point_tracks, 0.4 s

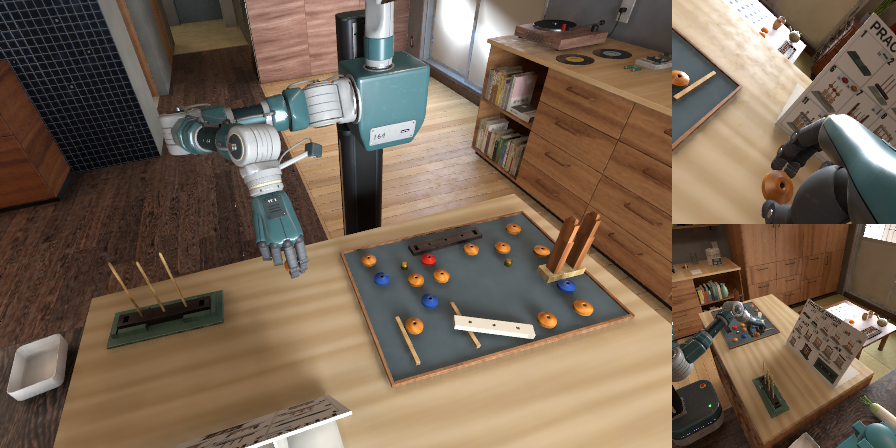R -78 69 698, 7 78 63, 35 57 -74, 28, tips 15 24 125, 23 66 125, 6 68 125, -10 41 63, -21 40 57. Base. Camera 1444, -6 -77 -64
0: (282.8, 208.8, 0.623)
1: (289.6, 252.2, 0.716)
2: (296.4, 268.9, 0.680)
3: (0.015, 0.024, 0.125)
4: (0.023, 0.066, 0.125)
5: (0.006, 0.068, 0.125)
6: (-0.010, 0.041, 0.063)
7: (-0.021, 0.040, 0.057)
base: (0.000, 0.000, 0.000)

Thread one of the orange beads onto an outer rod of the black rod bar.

0: (217.5, 192.0, 0.598)
1: (233.4, 239.7, 0.690)
2: (236.3, 256.1, 0.655)
3: (0.015, 0.025, 0.124)
5: (0.005, 0.068, 0.125)
6: (-0.010, 0.041, 0.064)
7: (-0.021, 0.040, 0.058)
